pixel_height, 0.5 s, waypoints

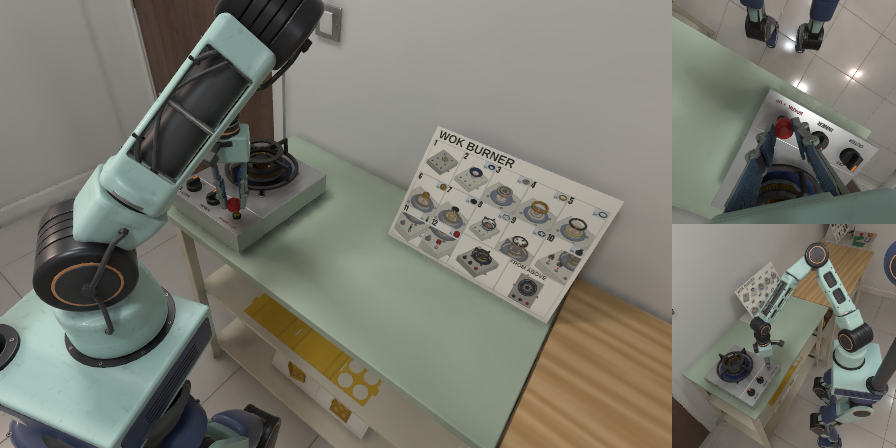R -196 615 730, 0 100 1, -99 0 -10, 30. Base. Camera 739, 5 68 73, 100 -7 0

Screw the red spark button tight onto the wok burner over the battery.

R235205104498500501471 B500500500
